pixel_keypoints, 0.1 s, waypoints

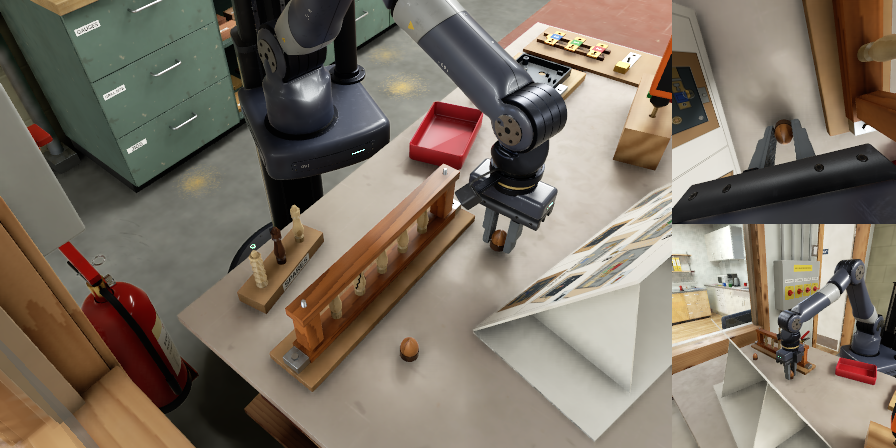R 250 23 823, 6 68 73, -75 -45 49, 24. Camera 1561, -7 -69 -72

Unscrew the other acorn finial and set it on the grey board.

R674441509679541502643512514
